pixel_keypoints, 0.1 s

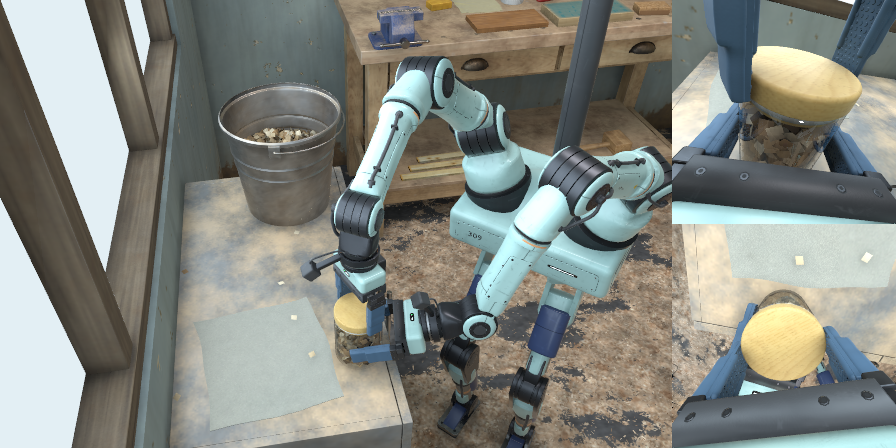R 42 156 1102, 3 77 64, -52 -54 66, 88. L 40 206 1142, -97 17 17, 2 -66 75, 90. Camera 1748, -3 -76 -64

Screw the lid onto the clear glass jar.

R523557502530657501516599503 L583650500520632497520694504
